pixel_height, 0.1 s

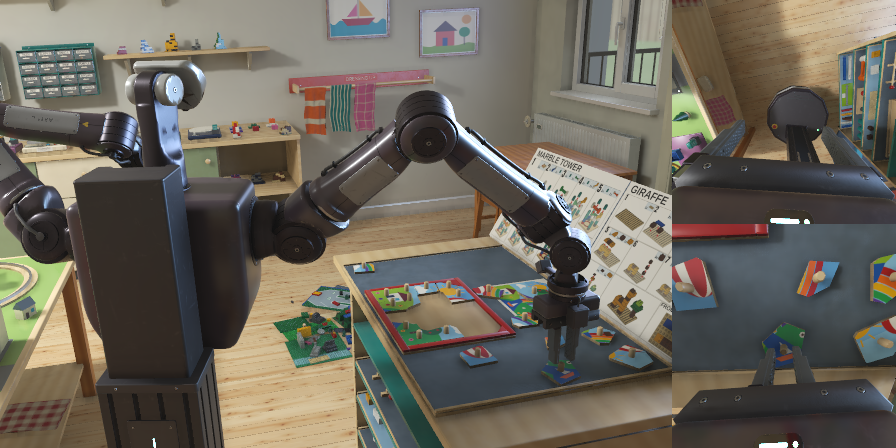R 395 618 1018, 0 100 0, 96 0 27, 24. L -436 463 1288, 0 100 0, 100 0 -5, 110. Base. Camera 667, -1 32 95, 100 4 0

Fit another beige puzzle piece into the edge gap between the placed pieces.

R561359037501500500495
